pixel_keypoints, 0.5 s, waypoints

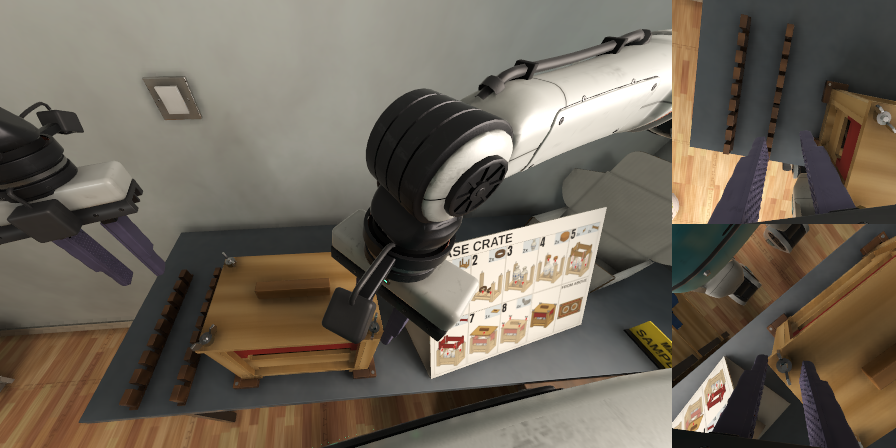R 57 139 321, 0 69 72, -72 -50 48, 34. L -304 72 351, 0 69 72, 92 -28 27, 34. Base. Head -12 46. Camera 580, 0 -69 -72

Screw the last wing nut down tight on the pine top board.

R623500390622631382557562456 L242484499
